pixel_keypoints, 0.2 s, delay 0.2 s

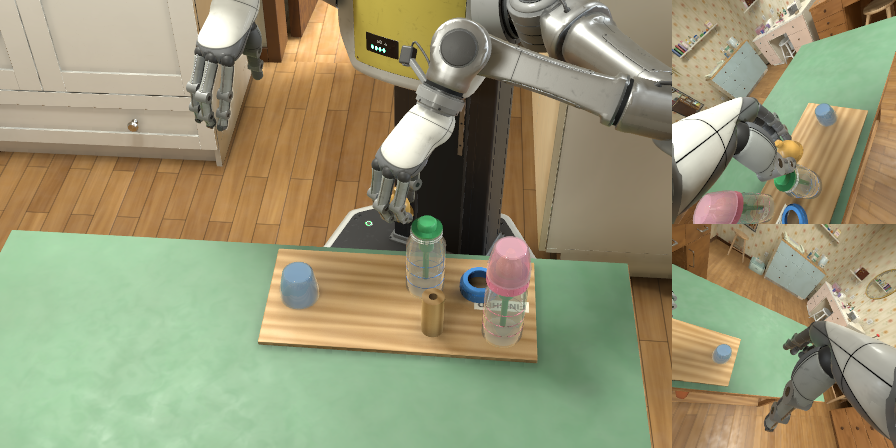R -138 -183 1390, 4 72 70, -47 63 -62, 104, tips 9 -10 133, 25 112 135, 7 113 135, -11 113 131. L 90 -32 1369, 5 72 69, 67 -54 52, 24, tips 15 -32 134, 25 -72 135, 7 -72 135, -11 -67 131. Camera 1106, -4 -72 -70

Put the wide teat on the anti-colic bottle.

R393200500425273500380344500 L591369490597461487582476494t500488497i500507498m500506498r500501500
